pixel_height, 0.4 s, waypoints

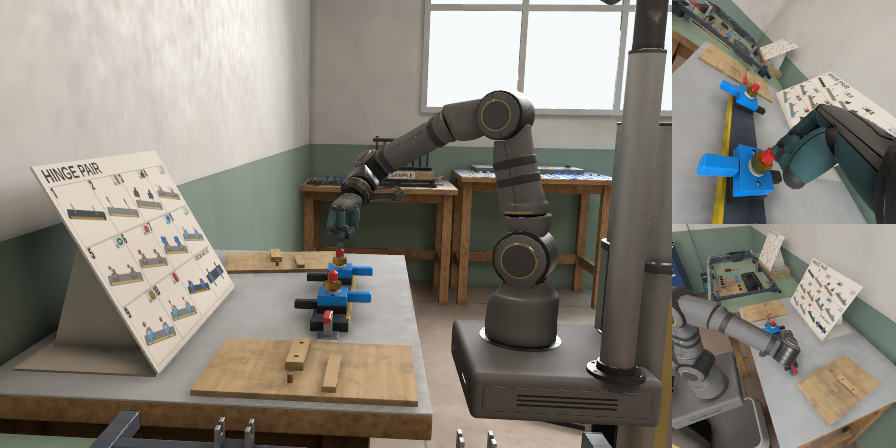R 12 238 1177, -12 94 -33, -54 -34 -77, 0, tips 18 37 67, 15 41 105, 5 36 63. Base. Camera 327, 0 17 99, 100 -2 0

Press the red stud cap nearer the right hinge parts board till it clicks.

R339244088500500499500t500500500i500500500m500500500 B500500500
